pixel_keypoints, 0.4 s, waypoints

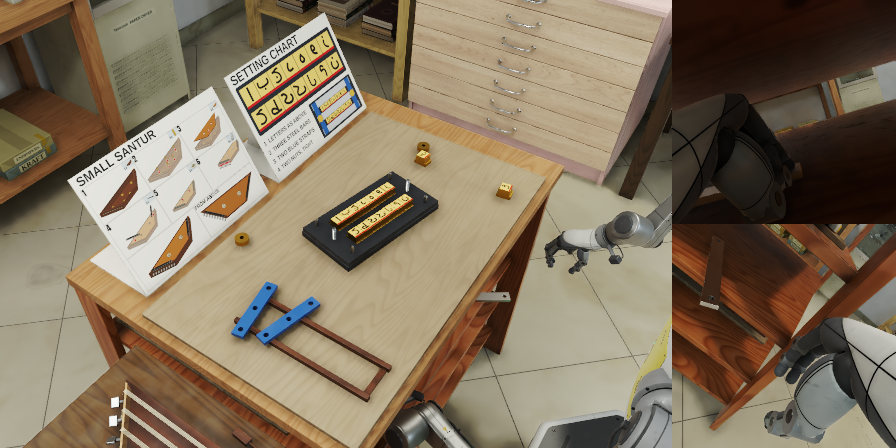R 635 117 1794, -7 69 72, -86 -41 30, 41, tips 14 23 134, 26 79 135, 7 80 135, -11 43 71. L 19 375 1578, -35 3 94, 67 70 23, 0, tips 22 -48 87, 18 -57 136, 7 -47 81, -11 -43 72. Base. Camera 1843, 0 -72 -70

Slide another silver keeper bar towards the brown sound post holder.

R738518500734567500713554500t500500500i500500500m500499500r500500500 L527739502511728502506720502t500499500i502509497m500500500r500500500 B500500500
